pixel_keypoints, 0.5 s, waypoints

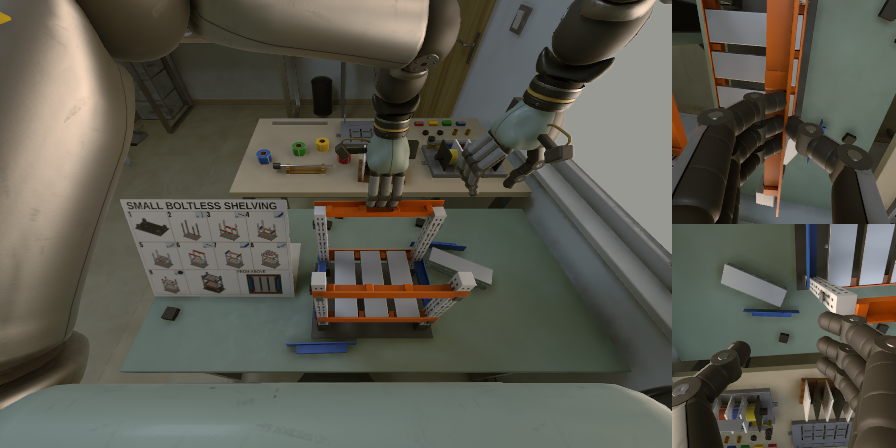R 302 -84 446, 0 63 78, -100 0 0, 59, tips 0 -40 145, 23 37 147, 0 37 146, -23 37 146. L 94 -52 497, 0 73 68, 1 -68 73, 0, tips 0 9 144, 23 -6 145, 0 -5 146, -23 -5 145. Base. Head 0 52. Camera 1418, 0 -62 -79

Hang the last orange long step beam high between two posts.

R693345497672434499635434500t500500500i500501500m500500500r500500500 L549402524540472519542480520t500470480i500516492m500521489r500515493 B500500500
